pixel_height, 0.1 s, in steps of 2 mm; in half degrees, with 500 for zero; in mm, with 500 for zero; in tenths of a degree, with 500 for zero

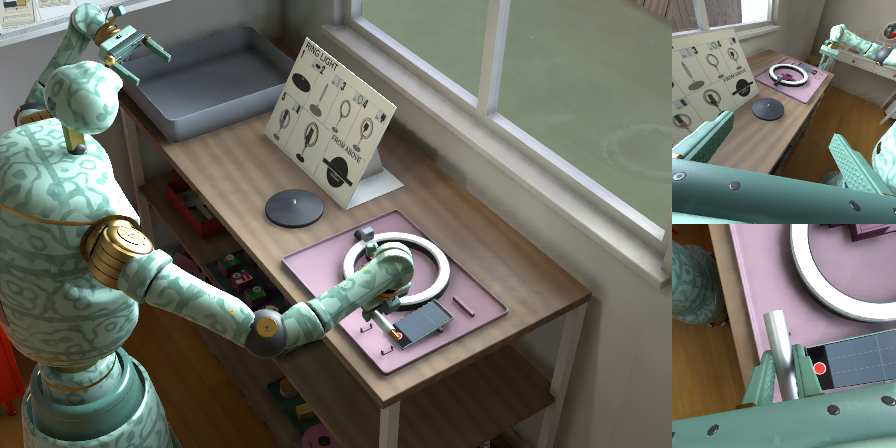R 79 1448 1432, -16 94 30, 84 -3 54, 21. L -463 1199 2038, 79 38 -47, -53 5 -85, 110. Base. Camera 2328, 0 64 77, 100 0 0

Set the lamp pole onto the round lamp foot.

R366307445509496505479 L151073562492502508464 B500500500
